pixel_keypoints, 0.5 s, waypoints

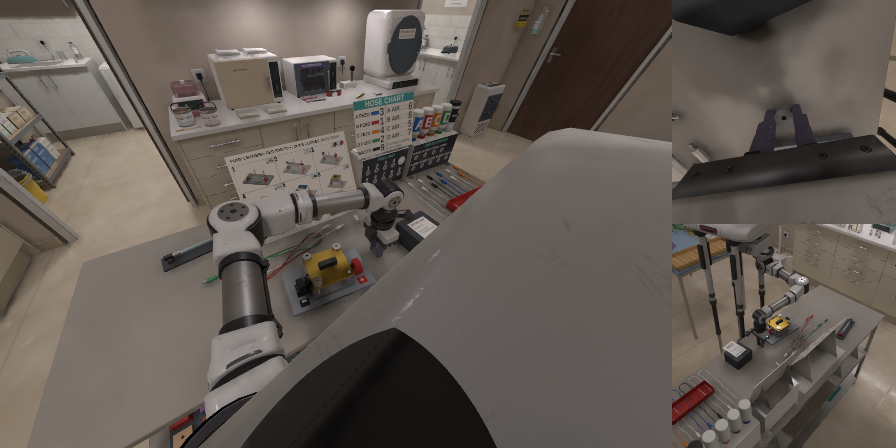R 131 85 730, 0 72 69, 46 62 -64, 24. Base. Camera 591, 0 -72 -69

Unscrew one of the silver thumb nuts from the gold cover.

R543501508534531512543548502 B500500500
